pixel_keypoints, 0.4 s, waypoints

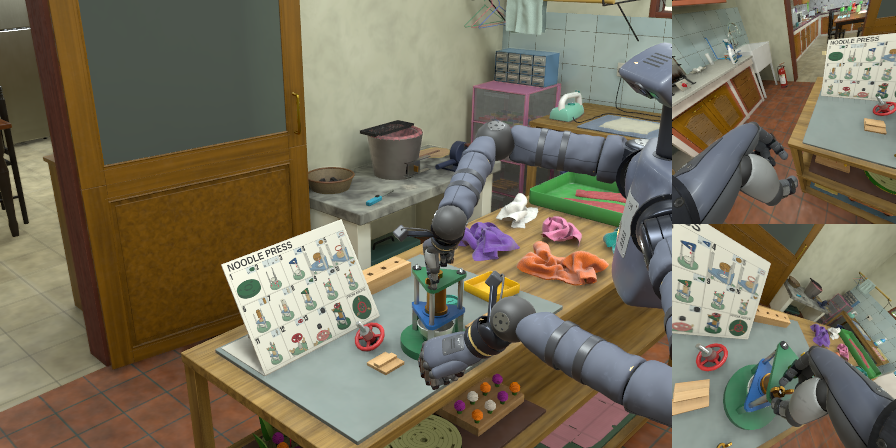R 225 131 1680, 4 91 42, -6 -42 91, 10, tips 14 29 124, 15 63 126, 7 45 64, -10 42 57, -22 41 52. L 192 273 1301, 7 68 73, 100 0 -10, 15, tips 15 -26 124, 15 -68 125, 7 -43 74, -10 -40 66, -22 -39 59. Base. Camera 978, -3 -93 -37

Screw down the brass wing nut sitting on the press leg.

R595499499598573499591568493t501501500i500501499m500499505r500499505l501498505 L607667500616723500593723500t500500500i500500500m500500500r500500500l500500500 B500500500
